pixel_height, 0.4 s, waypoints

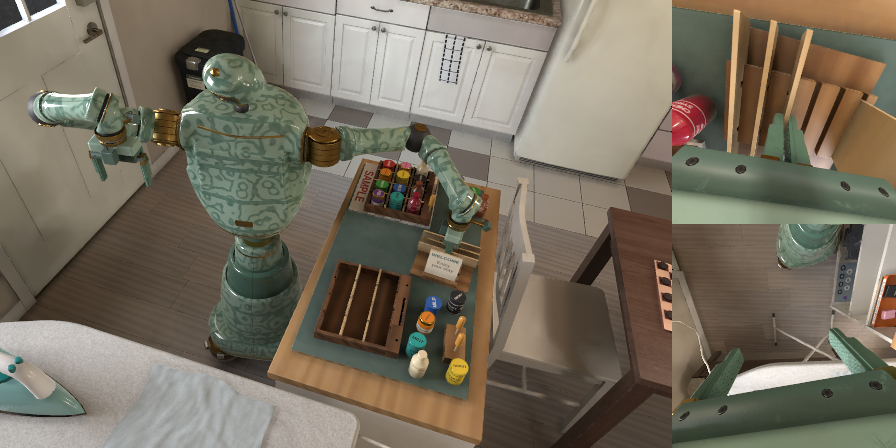R -497 812 956, 0 100 0, 99 0 -11, 110. L 430 1094 1006, 0 100 0, -37 0 -93, 4. Base. Camera 1149, 5 70 71, 100 -6 0

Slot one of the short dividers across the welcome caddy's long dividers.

R125177337 L428233174500496501496 B500500500
